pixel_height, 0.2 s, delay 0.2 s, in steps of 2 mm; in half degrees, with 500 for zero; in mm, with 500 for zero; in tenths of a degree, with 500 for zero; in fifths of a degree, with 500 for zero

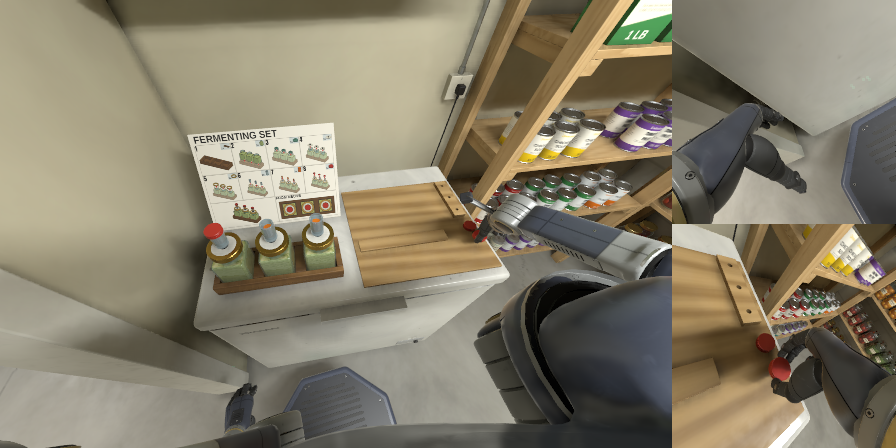R 442 587 420, 0 100 0, 66 0 75, 33, tips 15 24 124, 24 73 125, 6 73 124, -10 40 62, -21 39 56. L -266 962 1, 0 100 0, 24 0 -97, 96, tips 15 12 123, 21 -106 124, 4 -106 125, -13 -107 122, -28 -104 102. Base. Head -14 52. Camera 1483, 0 79 62, 100 0 0

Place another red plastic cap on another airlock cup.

R459228471500485500484t501513498i499491499m500494499r500500497l500501497 L253409260500500500500 E500500
